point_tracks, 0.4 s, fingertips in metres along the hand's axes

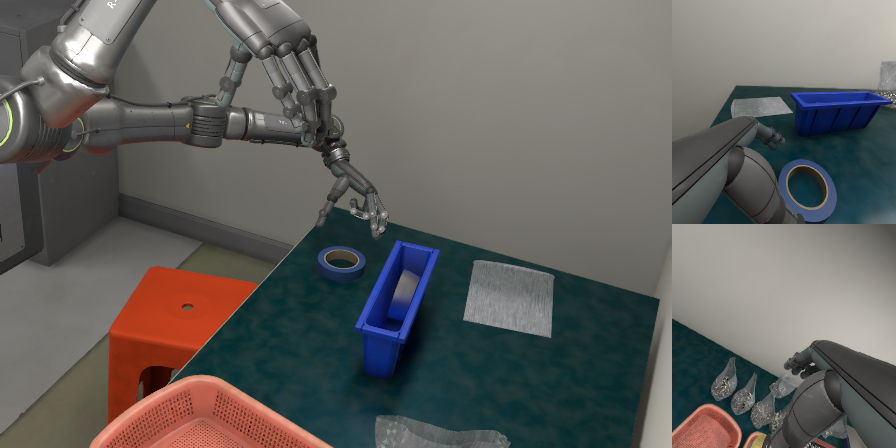R -75 -133 1059, -8 86 51, 87 31 -38, 114, tips 18 -13 147, 25 124 148, 5 125 149, -15 125 145, -33 123 122. L 29 8 2116, -23 97 -12, -96 -20 22, 114, tips 18 13 146, 28 -124 148, 7 -124 149, -12 -48 78, -25 -47 71. Camera 1170, 8 -86 -51
0: (276.5, 10.3, 0.998)
1: (224.3, 95.2, 1.085)
2: (320.6, 125.5, 1.034)
3 thumb: (0.018, -0.013, 0.147)
4 index: (0.025, 0.124, 0.148)
5 middle: (0.005, 0.125, 0.149)
6 ring: (-0.015, 0.125, 0.145)
7 little: (-0.033, 0.123, 0.122)
10: (358.9, 177.3, 2.131)
11: (320.3, 220.7, 2.131)
12: (375.1, 231.9, 2.102)
13 thumb: (0.018, 0.013, 0.146)
14 index: (0.028, -0.124, 0.148)
15 middle: (0.007, -0.124, 0.149)
16 ring: (-0.012, -0.048, 0.078)
17 little: (-0.025, -0.047, 0.071)

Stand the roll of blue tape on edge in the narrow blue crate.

0: (276.2, 10.4, 0.998)
1: (224.2, 95.3, 1.085)
2: (320.5, 125.5, 1.033)
10: (356.1, 180.0, 2.145)
11: (318.0, 223.3, 2.138)
12: (373.2, 234.1, 2.117)
15 middle: (0.007, -0.125, 0.149)
